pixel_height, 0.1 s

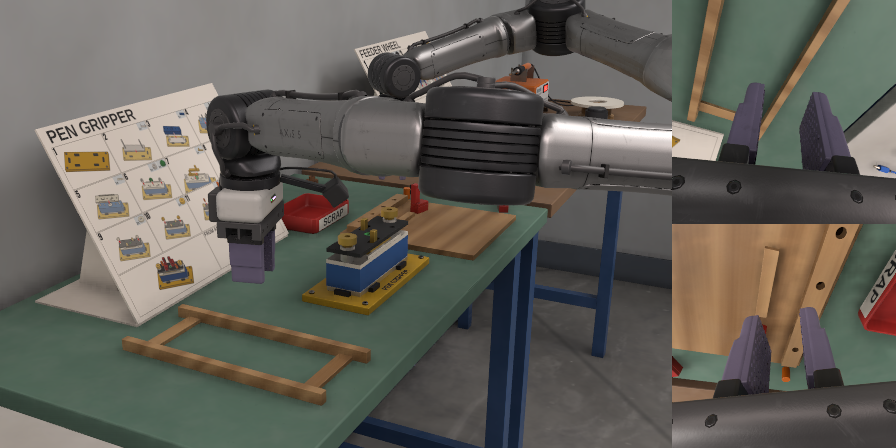R 100 410 1508, 0 100 0, -100 0 8, 26. L -101 379 962, 0 100 0, -22 0 -98, 31. Base. Camera 518, 0 32 95, 100 0 0

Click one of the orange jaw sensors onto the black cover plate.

R397166100500499500500 L252265138500500500500 B500500500
